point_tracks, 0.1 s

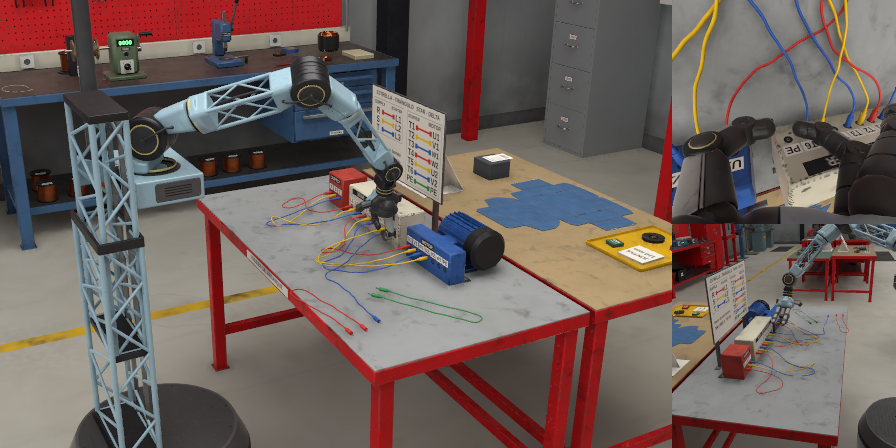R 154 26 2956, -4 76 65, -39 -61 69, 20, tips 0 -23 158, 30 125 157, 0 21 160, -30 125 157. Camera 1222, 0 -93 -38
0: (382.2, 203.8, 2.878)
1: (382.2, 234.3, 2.943)
2: (377.1, 227.1, 2.970)
3: (0.000, -0.023, 0.158)
4: (0.030, 0.125, 0.157)
5: (0.000, 0.021, 0.160)
6: (-0.030, 0.125, 0.157)

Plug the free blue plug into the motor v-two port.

0: (379.4, 209.6, 2.823)
1: (380.5, 241.4, 2.883)
2: (377.4, 234.0, 2.914)
4: (0.030, 0.124, 0.157)
5: (0.000, 0.022, 0.160)
6: (-0.030, 0.124, 0.157)
